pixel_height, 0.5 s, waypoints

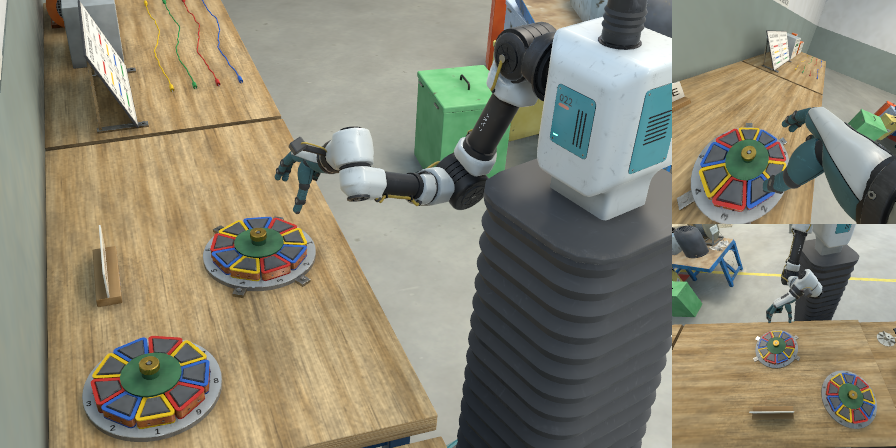R -99 921 1458, -41 91 2, -34 -17 93, 88, tips 15 -5 124, 24 98 125, 6 98 125, -10 40 66, -22 39 59. Base. Camera 1093, 0 57 82, 100 0 0

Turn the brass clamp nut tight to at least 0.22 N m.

done
